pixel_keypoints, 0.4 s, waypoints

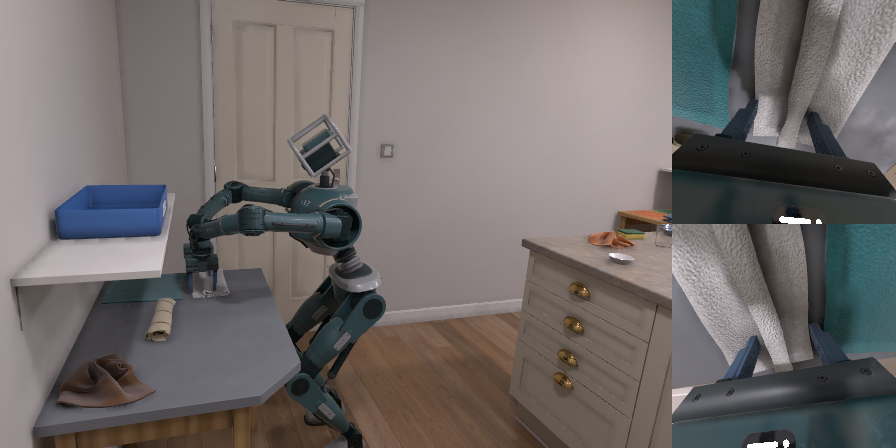R -541 196 1817, -4 97 22, -94 4 -33, 70. L -484 233 1675, -3 97 24, 95 -5 32, 70. Base. Camera 1426, 4 -97 -24

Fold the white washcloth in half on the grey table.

R360529498371572497350574499 L364548498376593497353595499 B500500500
